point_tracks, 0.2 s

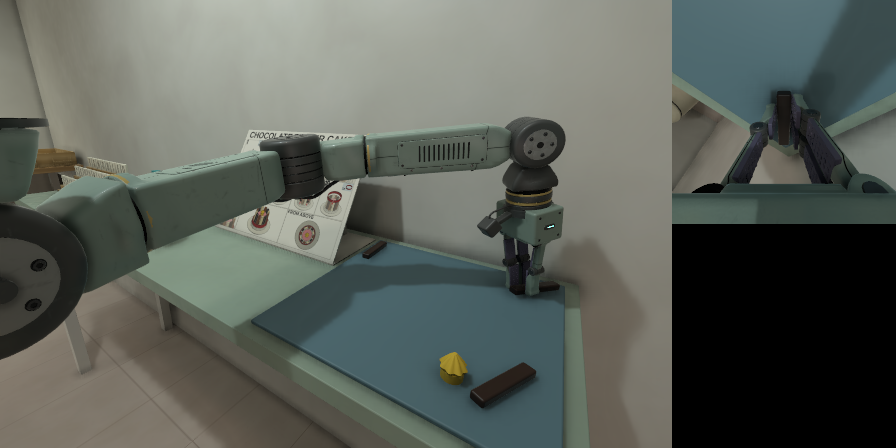R 336 102 550, 19 92 35, -22 -31 92, 17. Base. Camera 295, 2 -95 -32
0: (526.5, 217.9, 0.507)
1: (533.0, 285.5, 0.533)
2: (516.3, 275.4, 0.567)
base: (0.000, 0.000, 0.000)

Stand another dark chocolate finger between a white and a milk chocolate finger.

0: (524.9, 212.8, 0.503)
1: (530.4, 280.3, 0.532)
2: (514.8, 271.4, 0.562)
